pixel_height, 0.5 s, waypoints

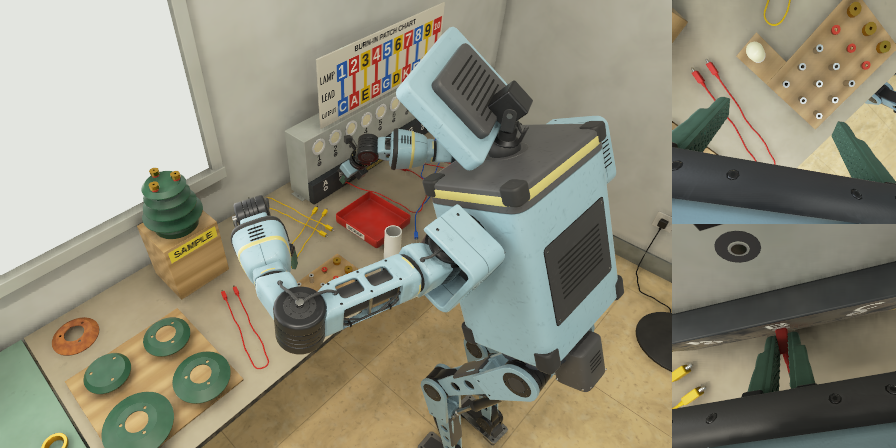R -4 1112 1431, -36 86 36, 71 1 70, 11. L -196 956 901, 7 97 22, 96 -1 -27, 110. Base. Camera 1163, -2 68 73, 100 3 0

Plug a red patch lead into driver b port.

R345178052500500500513 L271259207
